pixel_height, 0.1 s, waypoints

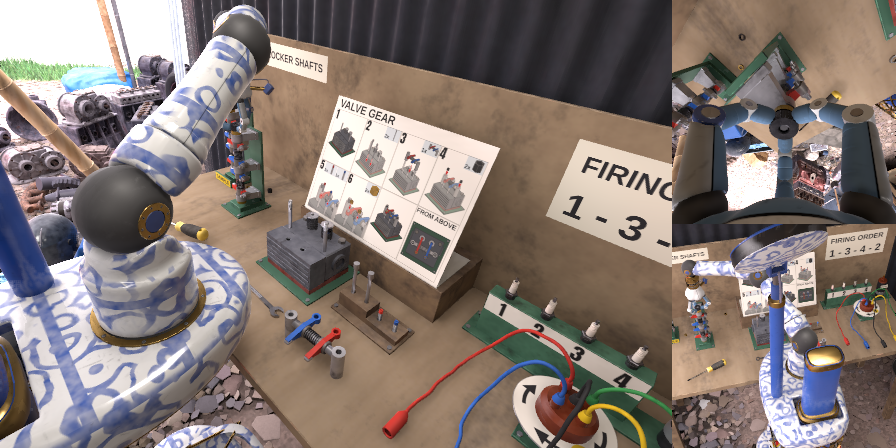R -248 359 1000, 0 100 0, -43 0 -90, 24, tips 0 -19 131, 17 9 131, -18 12 132. Base. Camera 609, 4 54 84, 100 -7 0

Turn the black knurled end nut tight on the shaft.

R236129251500586501484t500513492i480491486m519486485 B501499500
